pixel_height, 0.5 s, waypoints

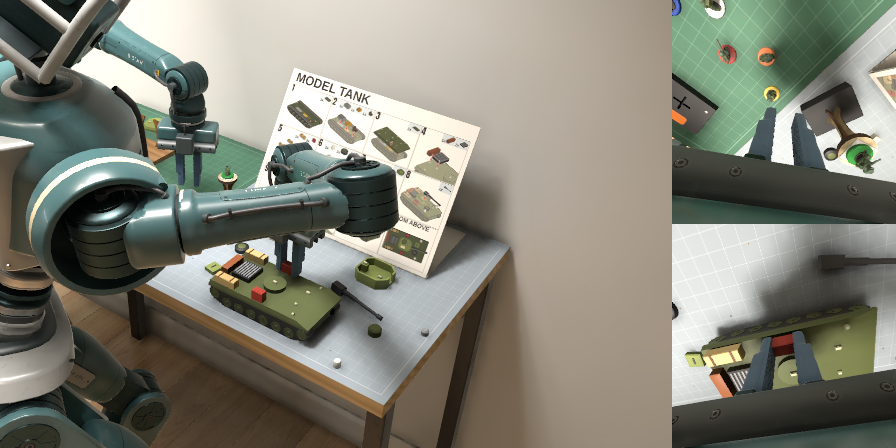R -24 822 1088, 0 100 0, 84 0 -54, 21. L -235 795 1320, -1 100 -1, 100 1 -3, 19. Base. Camera 888, 4 56 83, 100 -7 0

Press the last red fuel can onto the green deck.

R288271050500500500495 L188178093 B500500500
